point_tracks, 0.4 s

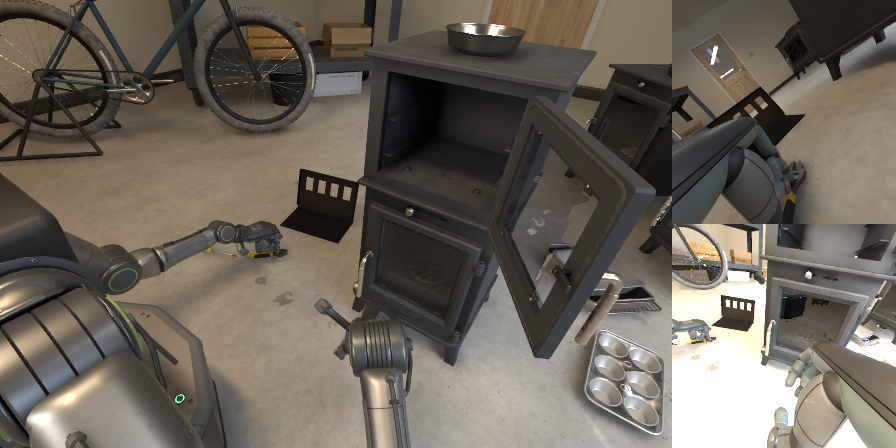R 31 232 742, -37 58 73, 58 -47 66, 19, tips 20 30 128, 20 82 130, 7 52 88, -12 47 79, -26 46 71. L -224 96 1374, 26 61 75, -73 63 -26, 0, tips 25 -52 96, 21 -54 147, 7 -52 89, -12 -48 79, -27 -46 71. Camera 921, 3 -81 -59
0: (376.9, 313.4, 0.654)
1: (344.9, 343.3, 0.729)
2: (355.6, 330.3, 0.755)
3: (0.020, 0.030, 0.128)
4: (0.020, 0.082, 0.130)
5: (0.007, 0.052, 0.088)
6: (-0.012, 0.047, 0.079)
7: (-0.026, 0.046, 0.071)
10: (262.7, 229.5, 1.284)
11: (273.6, 250.2, 1.371)
12: (277.7, 246.8, 1.376)
13: (0.025, -0.052, 0.096)
14: (0.021, -0.054, 0.147)
15: (0.007, -0.052, 0.089)
16: (-0.012, -0.048, 0.079)
17: (-0.027, -0.046, 0.071)

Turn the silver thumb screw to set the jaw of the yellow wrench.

0: (376.9, 313.4, 0.655)
1: (344.9, 343.2, 0.729)
2: (355.5, 330.3, 0.755)
6: (-0.012, 0.048, 0.078)
7: (-0.025, 0.047, 0.071)
10: (264.3, 229.8, 1.286)
11: (275.1, 250.5, 1.373)
12: (279.2, 247.1, 1.378)
13: (0.026, -0.052, 0.096)
14: (0.020, -0.057, 0.148)
17: (-0.026, -0.046, 0.072)
